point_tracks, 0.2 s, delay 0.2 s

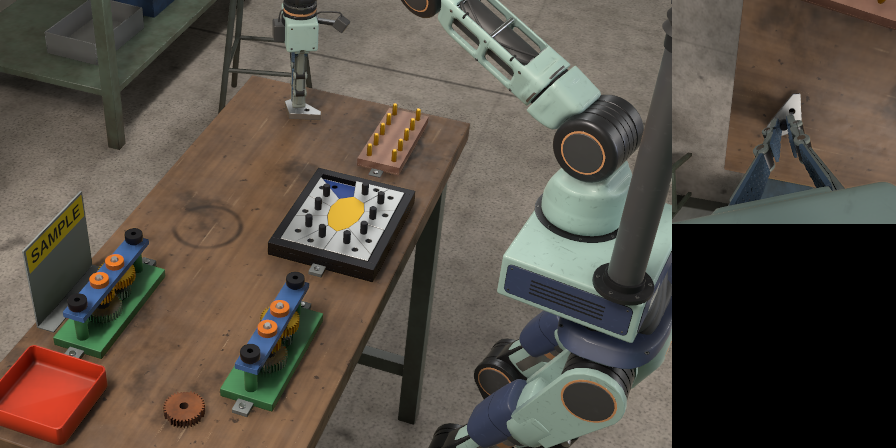R -76 -258 2090, -4 78 62, 16 62 -77, 12. Base. Camera 1126, 3 -79 -62
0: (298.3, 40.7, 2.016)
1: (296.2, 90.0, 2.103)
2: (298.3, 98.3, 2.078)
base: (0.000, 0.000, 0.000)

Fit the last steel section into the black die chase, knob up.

0: (299.0, 31.8, 1.999)
1: (297.0, 83.4, 2.081)
2: (298.8, 88.6, 2.065)
